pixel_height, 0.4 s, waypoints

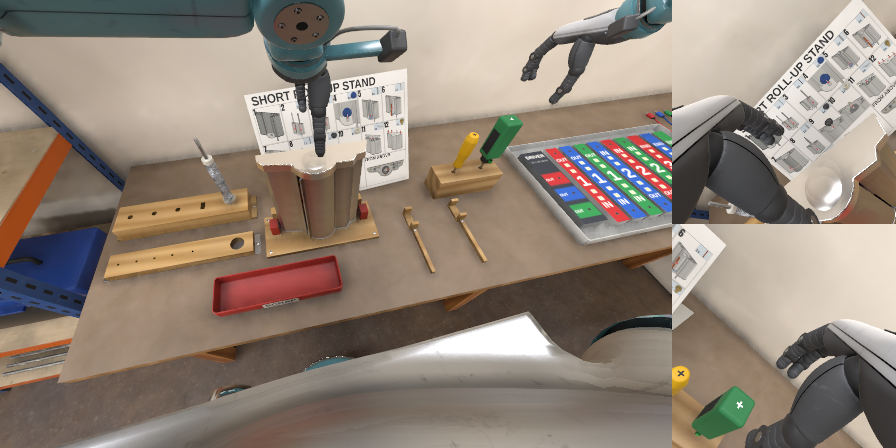R 426 269 519, 2 100 4, -21 -3 98, 68, tips 15 5 125, 24 88 125, 6 88 125. L -36 246 353, 0 100 0, 20 0 -98, 96, tips 15 12 123, 21 -106 124, 4 -106 125. Base. Camera 583, 0 84 55, 100 0 0

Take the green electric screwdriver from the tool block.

R542083316499501503501t500500499m500500500 Lm500500500 B500500500
